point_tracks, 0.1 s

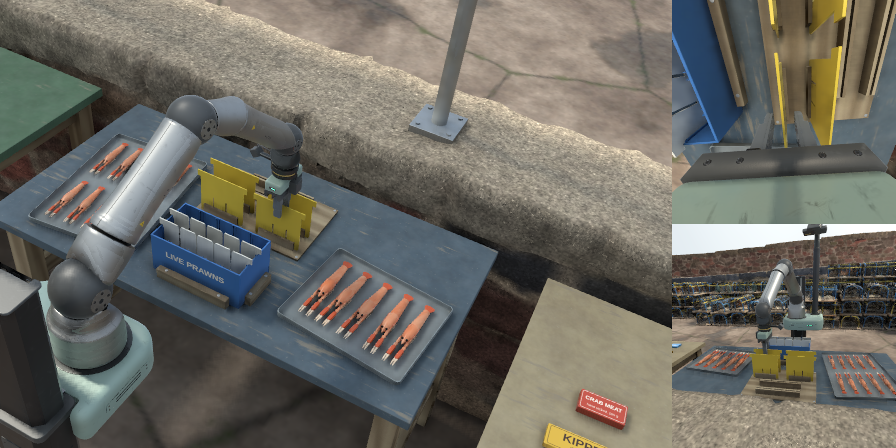R -142 -39 1924, -11 73 67, 45 -56 69, 28. Base. Camera 1401, 11 -74 -67
0: (283.3, 171.7, 1.843)
1: (275.6, 213.0, 1.907)
2: (285.0, 202.8, 1.940)
base: (0.000, 0.000, 0.000)

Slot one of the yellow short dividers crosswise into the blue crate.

0: (283.3, 171.4, 1.843)
1: (278.4, 209.7, 1.916)
2: (282.4, 205.4, 1.930)
